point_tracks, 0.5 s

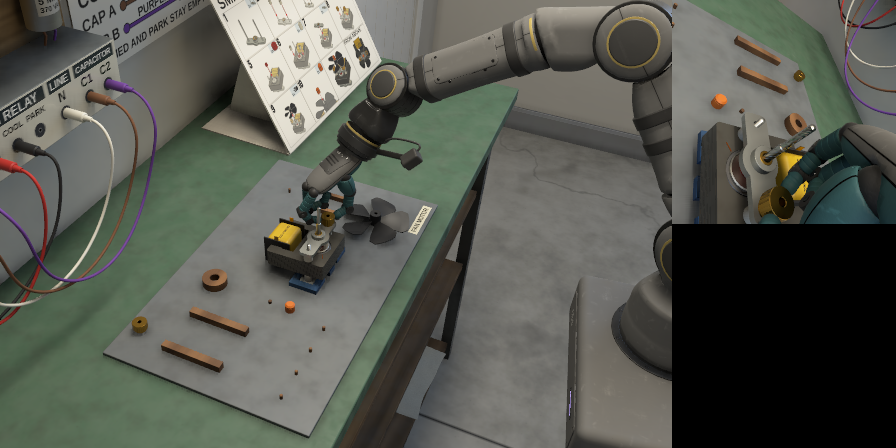R -15 -5 1072, -3 78 63, -91 24 -34, 10, tips 15 23 91, 15 54 92, 5 36 59. Base. Camera 1608, 3 -77 -63
0: (326.7, 151.6, 0.996)
1: (334.1, 217.5, 1.077)
2: (315.6, 222.3, 1.067)
3: (0.015, 0.023, 0.091)
4: (0.015, 0.054, 0.092)
5: (0.005, 0.036, 0.059)
base: (0.000, 0.000, 0.000)

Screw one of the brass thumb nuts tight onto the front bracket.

0: (326.5, 151.7, 0.996)
1: (333.1, 217.7, 1.076)
2: (316.2, 222.2, 1.067)
3: (0.004, 0.025, 0.090)
4: (0.026, 0.051, 0.091)
